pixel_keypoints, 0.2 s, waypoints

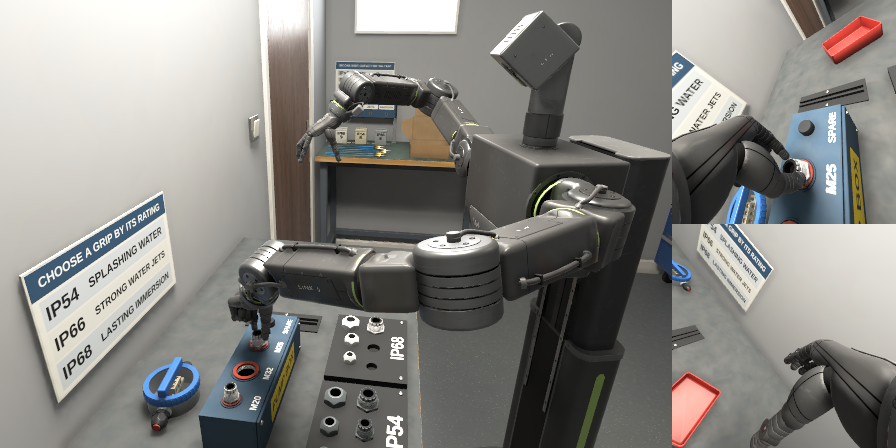R -43 -173 1156, -1 93 37, -99 3 -10, 81, tips 13 -10 103, 18 89 104, 3 90 105, -11 90 102, -24 88 86. L -144 197 813, -1 92 38, 53 33 -78, 13, tips 18 -22 105, 12 -58 106, 6 -38 53, -8 -34 49, -18 -34 44. Base. Camera 590, 1 -93 -38

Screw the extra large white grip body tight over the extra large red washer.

R482331500 L426565508435659502425642513t496510500i500490500m500501506r500501502l500500501 B500500500
